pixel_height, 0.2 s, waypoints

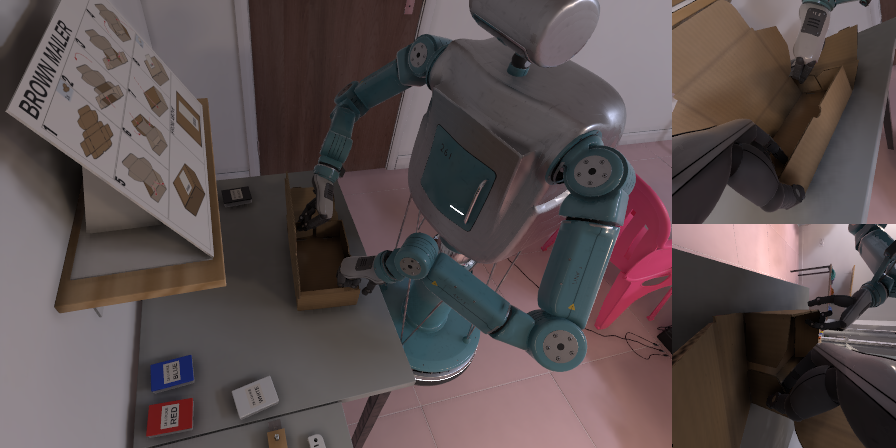R -26 769 692, -66 72 -22, 38 7 -92, 0, tips 20 39 124, 17 50 124, 7 45 63. L 110 770 513, 3 100 5, 96 -1 -28, 21, tips 15 -22 124, 15 -73 125, 7 -43 73. Base. Camera 822, 6 73 68, 100 -9 0

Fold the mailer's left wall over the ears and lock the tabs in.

R298226047501501499500t508525489i506475486m500500500 L353289051499519501498t500500500i500502500m500500501 B500500500
